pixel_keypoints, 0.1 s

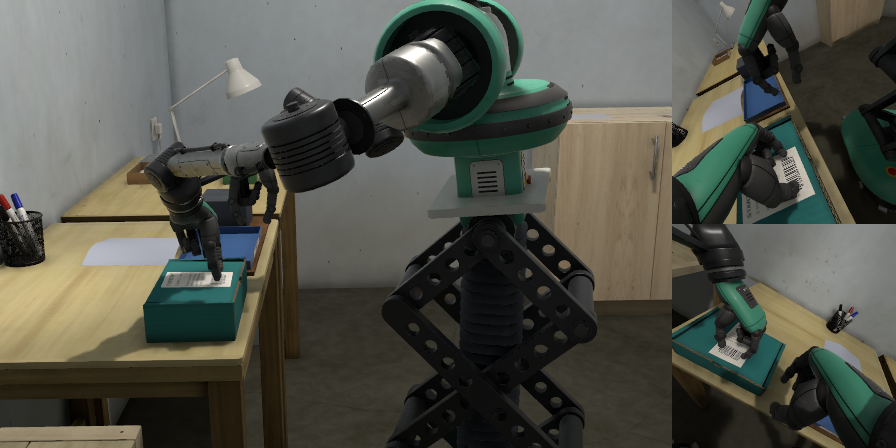R -150 -12 1477, 6 100 7, -100 6 -1, 18, tips 15 24 125, 15 70 125, 7 43 75, -10 40 66, -21 39 60. L -202 75 1377, 23 95 20, 8 19 -98, 23, tips 15 -20 125, 16 -73 126, 6 -43 75, -10 -40 66, -22 -39 59. Base. Camera 520, -2 -96 -27

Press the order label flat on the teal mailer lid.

R414390500426488500408489500t500500500i500499500m500500500r500500500l500500500 L364469501382575500383564504t500500500i500500500m500499500r500499500l500500500 B500500500
